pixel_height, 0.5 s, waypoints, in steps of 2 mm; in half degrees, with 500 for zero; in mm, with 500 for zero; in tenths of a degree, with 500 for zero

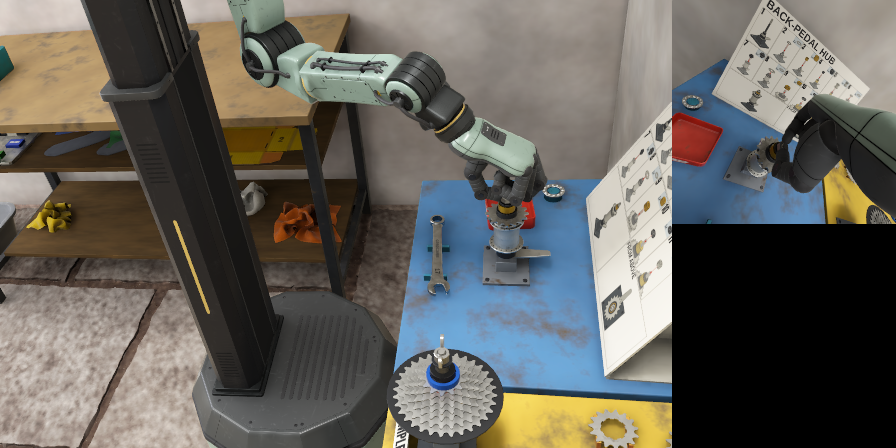R 180 713 898, 4 100 -1, 95 -5 -32, 3, tips 23 39 129, 24 69 131, 8 54 76, -13 52 67. Base. Camera 1679, -9 62 78, 99 14 0

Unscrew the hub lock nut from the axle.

R509201483500420500497t503521489i505480487m500499500r500500500 B500500500
